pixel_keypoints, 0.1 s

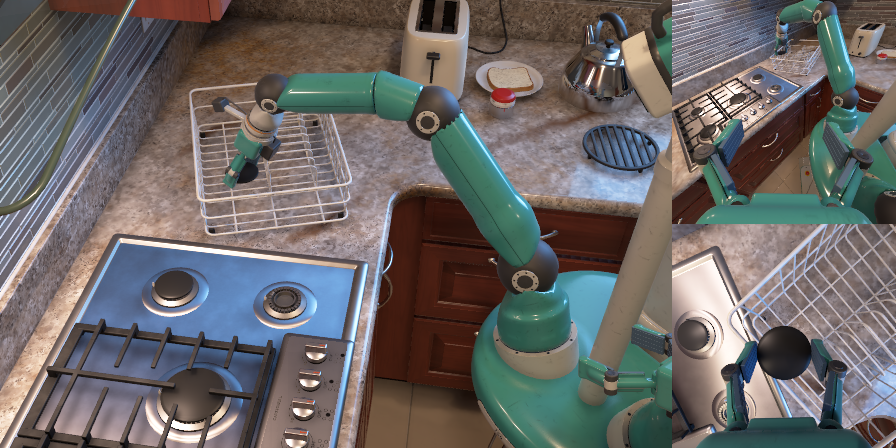R -192 -108 1577, -35 54 76, 49 -59 64, 66. L 337 155 967, -60 -24 77, 80 -28 53, 96. Camera 2058, 0 -74 -68

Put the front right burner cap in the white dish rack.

R411345521385413525409384519 L856741500
